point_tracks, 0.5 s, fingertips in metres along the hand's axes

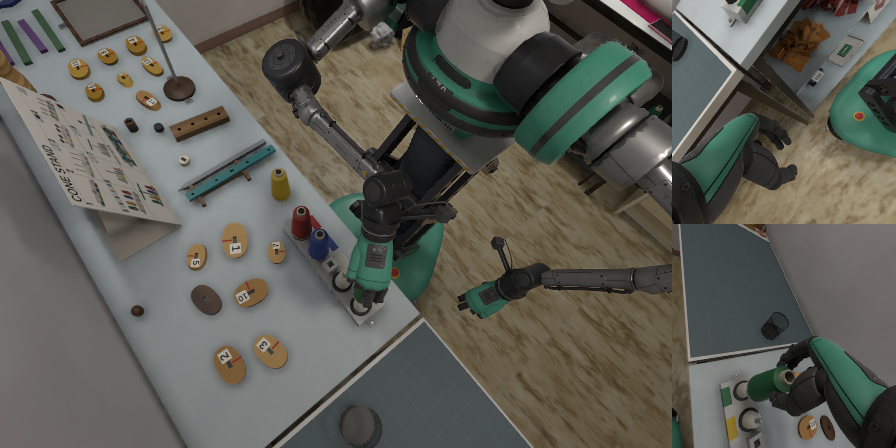R 70 116 737, -8 39 92, -12 91 -40, 34, tips 15 20 124, 24 69 126, 6 69 125, -10 42 56, -22 42 51. L 379 200 1020, 23 26 94, 89 -45 -9, 30, tips 15 -24 124, 24 -69 125, 7 -69 126, -10 -40 66, -22 -39 59. Base. Camera 1698, 7 -41 -91
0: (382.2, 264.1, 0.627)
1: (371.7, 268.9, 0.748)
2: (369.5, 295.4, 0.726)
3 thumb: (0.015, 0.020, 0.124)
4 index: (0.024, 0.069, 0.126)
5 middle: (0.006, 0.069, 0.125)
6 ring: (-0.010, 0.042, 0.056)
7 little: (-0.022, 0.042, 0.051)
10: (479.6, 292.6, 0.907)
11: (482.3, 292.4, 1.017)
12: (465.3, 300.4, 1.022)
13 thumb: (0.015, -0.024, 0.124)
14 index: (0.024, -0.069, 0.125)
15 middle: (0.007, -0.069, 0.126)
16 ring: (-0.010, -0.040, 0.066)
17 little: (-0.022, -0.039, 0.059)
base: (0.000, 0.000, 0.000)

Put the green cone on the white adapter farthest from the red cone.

0: (384.5, 267.1, 0.633)
1: (373.3, 275.0, 0.750)
2: (371.9, 294.2, 0.735)
3 thumb: (0.017, 0.039, 0.120)
4 index: (0.023, 0.059, 0.123)
5 middle: (0.006, 0.061, 0.122)
6 ring: (-0.010, 0.042, 0.057)
7 little: (-0.021, 0.041, 0.052)
10: (479.5, 292.4, 0.907)
11: (482.3, 292.2, 1.017)
12: (465.2, 300.3, 1.022)
15 middle: (0.007, -0.069, 0.125)
